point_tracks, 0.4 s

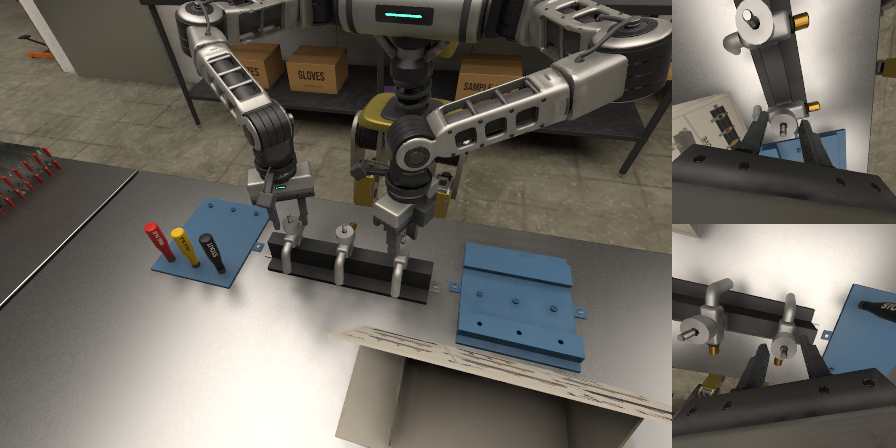R -89 -7 722, 8 68 73, -99 16 -4, 43. L 120 30 666, 7 68 73, 70 -56 45, 43. Base. Camera 1498, -8 -68 -73
0: (277.5, 171.3, 0.634)
1: (305.4, 216.9, 0.723)
2: (273.2, 221.9, 0.721)
10: (406.2, 189.9, 0.579)
11: (412.3, 229.8, 0.680)
12: (390.9, 250.1, 0.652)
base: (0.000, 0.000, 0.000)

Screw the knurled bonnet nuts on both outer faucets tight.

0: (278.1, 171.2, 0.634)
1: (295.3, 218.2, 0.723)
2: (283.5, 220.8, 0.720)
10: (406.2, 190.1, 0.579)
11: (405.2, 235.9, 0.672)
12: (398.4, 243.9, 0.660)
